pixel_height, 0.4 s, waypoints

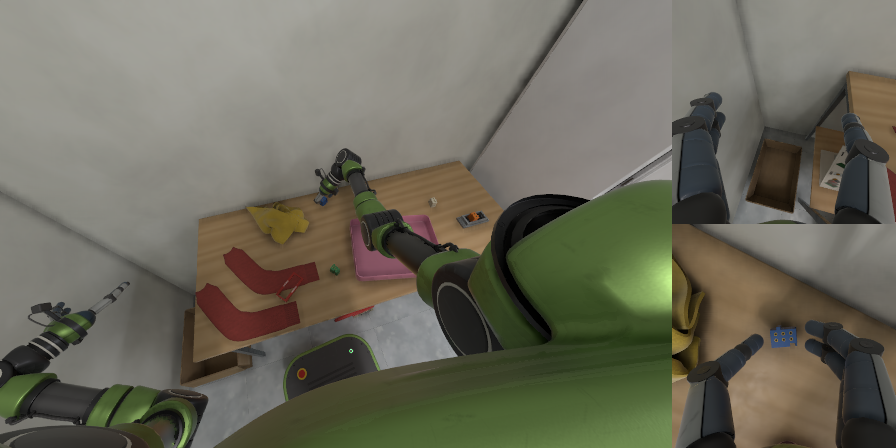R -54 777 653, -24 94 25, 68 -2 74, 46, tips 0 -32 145, 12 31 146, -12 31 147. L -689 649 175, -39 51 76, 89 2 45, 126, tips 0 75 145, 12 -74 147, -12 -74 147. Base. Camera 821, 0 84 55, 100 0 0

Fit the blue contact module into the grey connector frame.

R323198033501500500501t500500500i500500500m500499500 L093296171 B500500500
